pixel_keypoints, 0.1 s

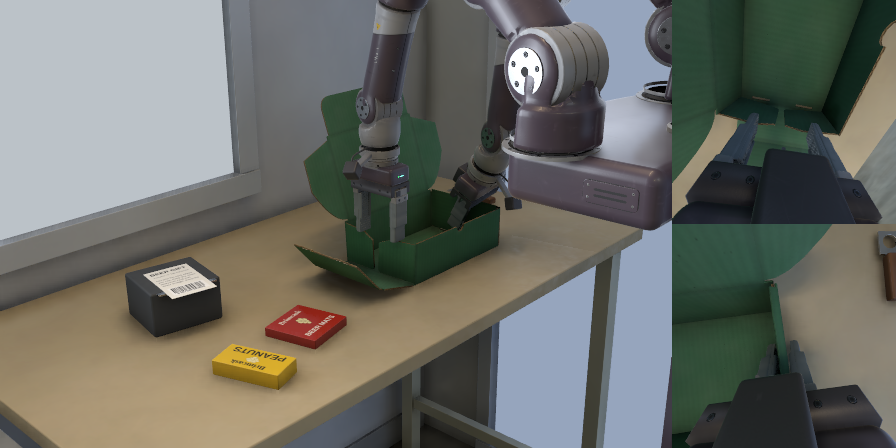R 247 -9 1763, -25 68 69, 69 -38 62, 18. L 79 8 1570, 2 94 35, 71 23 -66, 70. Base. Camera 1426, -3 -94 -35

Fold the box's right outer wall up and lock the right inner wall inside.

R644443501616512502632495506 L542409500 B500500500
